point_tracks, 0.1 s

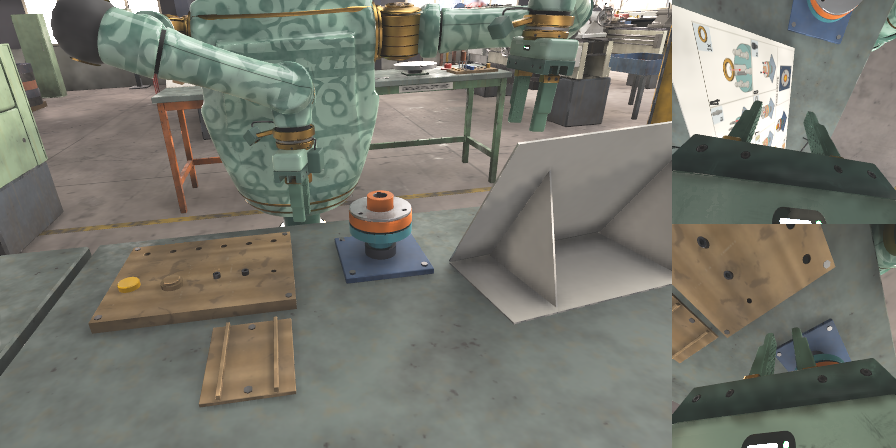R -62 -23 790, 6 90 43, 21 -43 88, 24. L 307 -169 710, -4 91 41, -12 -42 90, 59. Base. Camera 408, -5 -90 -43
0: (294.3, 144.8, 0.739)
1: (297.2, 215.1, 0.771)
2: (303.9, 205.3, 0.810)
10: (542.9, 37.6, 0.661)
11: (513.4, 113.5, 0.746)
12: (538.6, 123.3, 0.674)
base: (0.000, 0.000, 0.000)

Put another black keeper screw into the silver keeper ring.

0: (269.9, 162.3, 0.732)
1: (277.7, 232.5, 0.763)
2: (277.3, 222.1, 0.803)
10: (542.8, 37.5, 0.661)
11: (513.3, 113.4, 0.746)
12: (538.6, 123.3, 0.674)
